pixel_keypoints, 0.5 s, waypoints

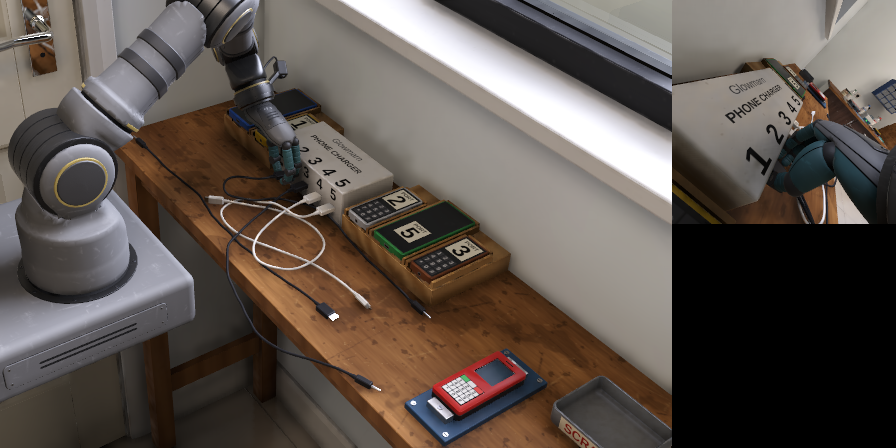R -84 -83 1527, 1 81 59, 58 47 -67, 19, tips 13 23 104, 17 56 105, 3 55 105. Base. Camera 1689, 5 -80 -60

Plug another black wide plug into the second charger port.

R440325492432414494447433493t500501500i500499500m500500500 B500500500
